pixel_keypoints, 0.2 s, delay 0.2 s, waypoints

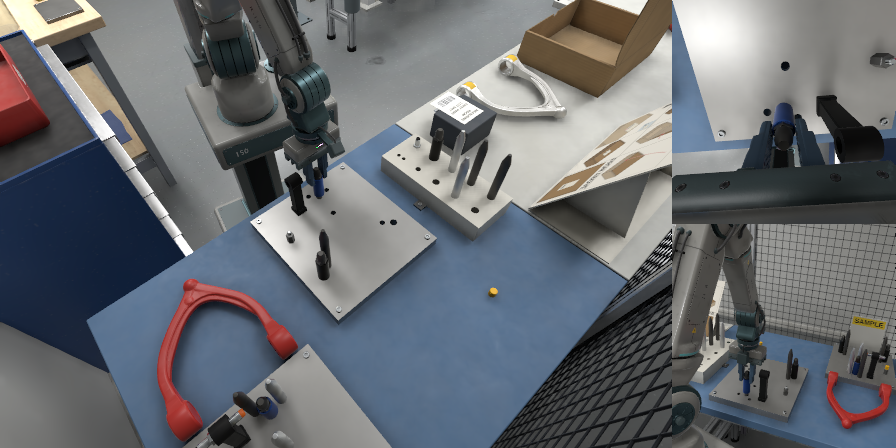R -43 -107 835, 5 58 81, -76 55 -35, 24. Camera 711, -4 -58 -81

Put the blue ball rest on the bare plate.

R474368504483426499476433509
